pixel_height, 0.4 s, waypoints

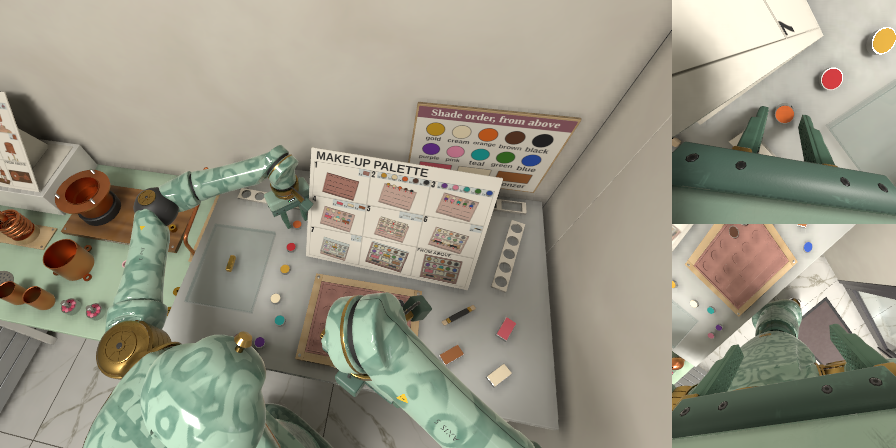R 12 609 110, 0 100 0, 78 0 -62, 110. L -157 904 562, 6 99 -10, -88 1 -48, 40. Base. Camera 935, -4 86 52, 100 5 0

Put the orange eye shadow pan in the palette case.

R364371325 L296222017500500500500 B500500500
